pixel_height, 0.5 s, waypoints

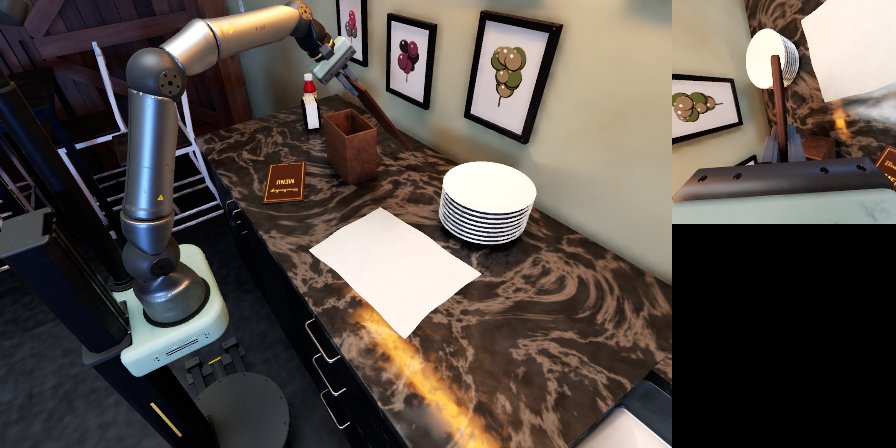R 26 378 979, 60 80 6, -74 58 -33, 9. Base. Camera 801, -5 65 76, 100 7 0

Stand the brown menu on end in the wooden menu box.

R355088423500500500491 B496637496
